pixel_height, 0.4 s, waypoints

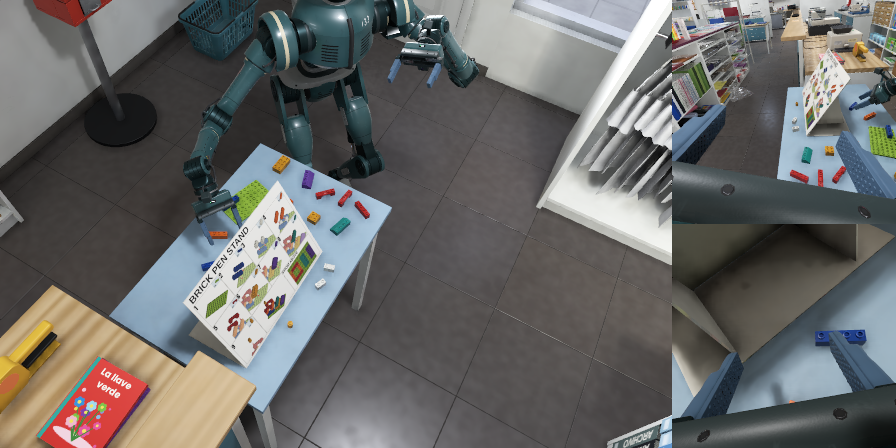R -252 1362 828, 38 68 -62, -85 1 -52, 86. L 266 1045 1161, -40 20 -89, -84 31 45, 110. Base. Camera 1447, 4 84 54, 100 -5 0

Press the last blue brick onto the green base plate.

R209257058497522499504 L409079402 B500500500
